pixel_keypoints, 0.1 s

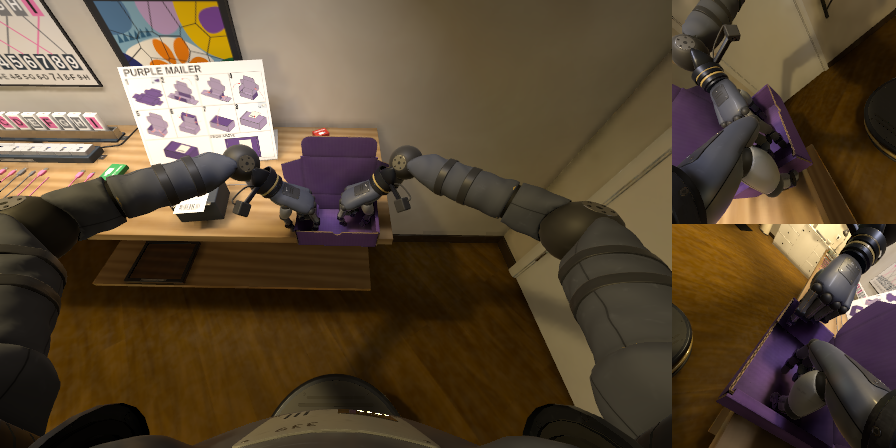R 49 -3 695, 0 61 79, -100 0 0, 19, tips 15 23 124, 15 71 125, 7 44 75, -10 40 66, -22 39 60. L -86 10 652, 1 62 79, -100 -1 3, 23, tips 15 -21 124, 15 -74 125, 7 -44 69, -10 -41 60, -21 -40 55. Base. Head 0 52. Camera 1362, 0 -62 -79

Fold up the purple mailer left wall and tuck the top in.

R519460523525505518509505518t506500501i499508502m500500500r500500500l500500500 L469457512458504505477506513t499500501i499497500m499500504r500501504l501502503 B500500500 E499500
